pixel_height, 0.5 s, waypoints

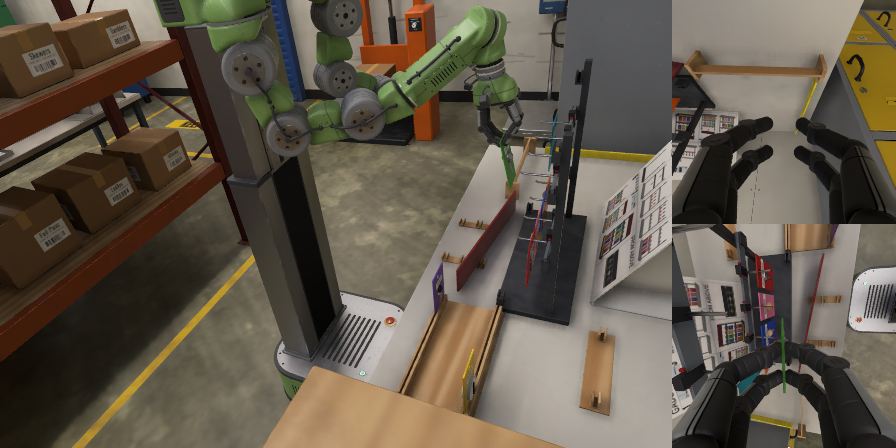R 306 528 1023, 17 98 -10, -87 19 45, 0, tips 18 -7 145, 18 6 146, -18 6 146, -18 -6 146. L 464 634 1481, 57 77 -29, 46 0 89, 24, tips 19 20 147, 18 -20 147, -18 -20 147, -18 20 147. Base. Camera 863, -10 56 82, 99 17 0

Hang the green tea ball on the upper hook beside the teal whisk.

R523130341500500499500t500527483i500461469m500461470r500538471 L510099229500500500501t500500500i500501500m500500500r500500500 B500500500
